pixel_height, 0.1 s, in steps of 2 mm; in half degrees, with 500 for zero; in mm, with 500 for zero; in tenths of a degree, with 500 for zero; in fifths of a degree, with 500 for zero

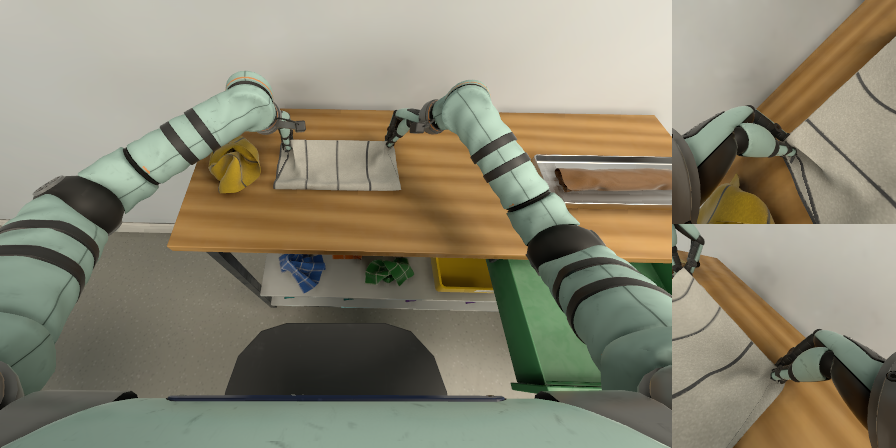R 132 472 478, -33 94 -7, -32 -4 95, 0, tips 14 37 105, 17 44 106, 3 38 105. L -116 472 467, 8 99 -8, -2 -8 -100, 0, tips 13 -37 105, 20 -43 106, 3 -38 105. Base. Head 0 55. Camera 1355, 0 88 47, 100 0 0

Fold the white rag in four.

R388142438500500500501t501523491i499482492m502495497 L288145438502500500500t503476490i496516493m501506496 B500500500 E500500
